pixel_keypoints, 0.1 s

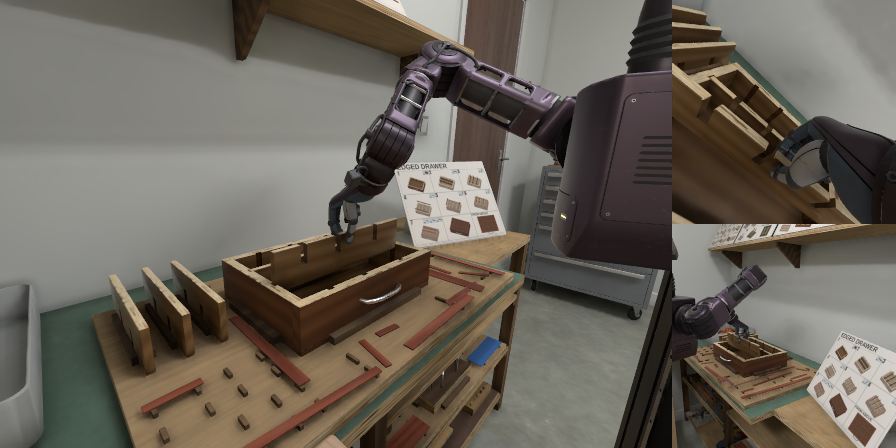R 17 26 604, 2 96 28, -66 -20 73, 7, tips 12 30 105, 20 49 105, 5 50 105, -9 36 47, -18 35 43. Base. Camera 322, 0 -97 -25

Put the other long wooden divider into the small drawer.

R507432504511524507504521498t502515495i498492497m500493497r500499500l500500500 B500500500
